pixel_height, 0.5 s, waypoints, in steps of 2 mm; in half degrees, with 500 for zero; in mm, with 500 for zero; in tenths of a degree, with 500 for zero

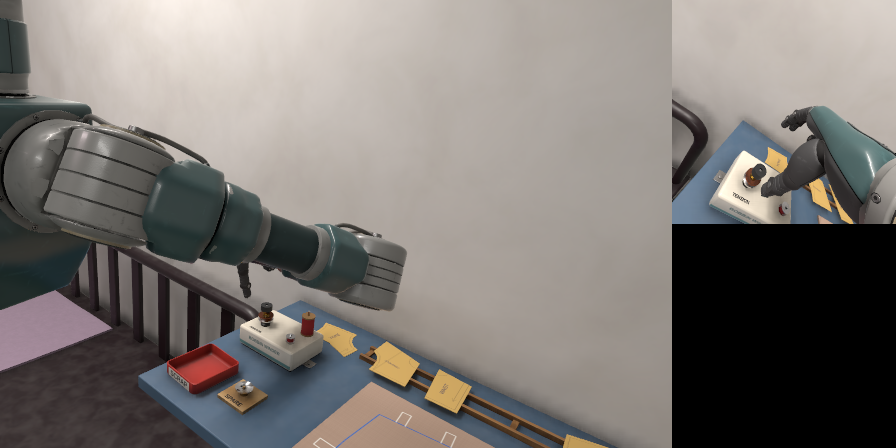R -115 417 919, 23 91 36, 49 -42 76, 91, tips 15 -7 124, 24 97 126, 6 101 125, -10 40 66, -22 39 60. Base. Camera 1471, 3 29 96, 99 -11 0

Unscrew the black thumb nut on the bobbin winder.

R266287511465500522459t500521500i500478500m500476500r500500501l501500501 B500500500
